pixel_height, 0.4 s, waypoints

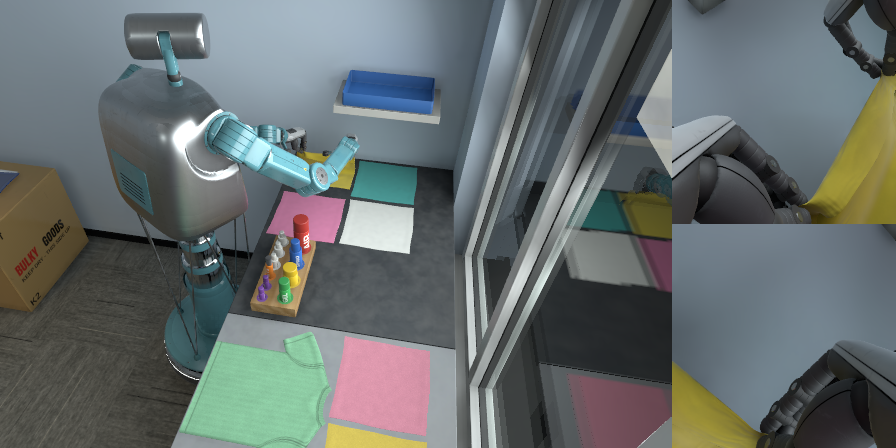R 80 1085 1600, 8 92 39, 17 -40 90, 0, tips 15 30 124, 21 44 123, 6 42 123. L -111 1084 1629, 25 92 30, -61 39 -69, 0, tips 16 -33 123, 21 -44 124, 4 -43 124. Base. Camera 1193, 1 68 73, 100 -2 0

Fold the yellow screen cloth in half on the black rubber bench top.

R350150094507500498500t502525490i497487493m498495497 L304145095505500495500t502478491i497515492m501505497 B500500500
